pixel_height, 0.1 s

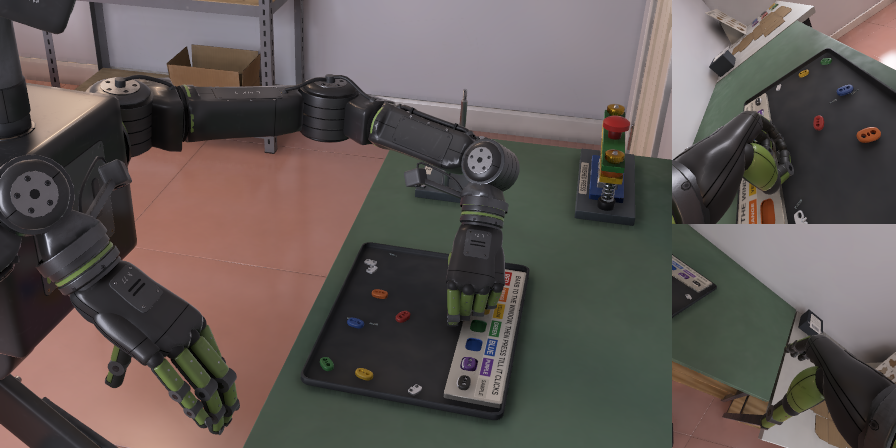R -153 577 657, 0 100 0, 94 0 -33, 96, tips 15 -12 123, 21 106 124, 4 106 125, -13 107 122, -28 104 102. L 168 788 1044, -8 100 -1, 17 3 98, 0, tips 19 -40 106, 19 -53 108, 6 -45 63, -10 -43 56, -22 -42 51. Base. Camera 789, 0 52 86, 100 0 0

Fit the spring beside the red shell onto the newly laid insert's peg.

R169389211500500500500 L452319001500500500501t500495497i501505497m500500500r500500500l500500500 B500500500
